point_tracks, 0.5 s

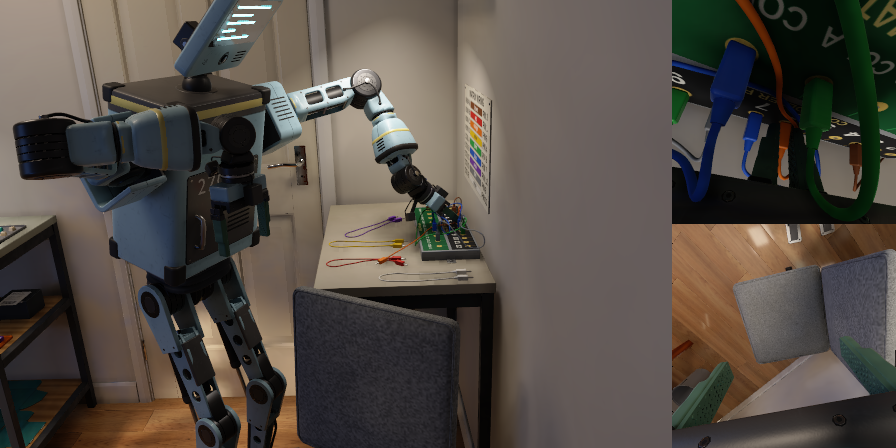R -177 30 1167, 6 95 32, 53 -30 79, 110. L 367 -18 1834, 77 54 35, -21 -30 93, 11. Base. Camera 637, -6 -95 -32
0: (237.1, 179.1, 1.129)
1: (221.5, 249.8, 1.116)
2: (265.0, 228.3, 1.219)
10: (426.8, 195.2, 1.793)
11: (452.6, 215.5, 1.849)
12: (456.6, 218.5, 1.820)
base: (0.000, 0.000, 0.000)

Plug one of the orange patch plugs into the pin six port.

0: (237.2, 179.5, 1.129)
1: (221.6, 250.2, 1.116)
2: (265.1, 228.7, 1.219)
10: (427.1, 194.9, 1.792)
11: (452.3, 214.7, 1.853)
12: (457.7, 218.7, 1.815)
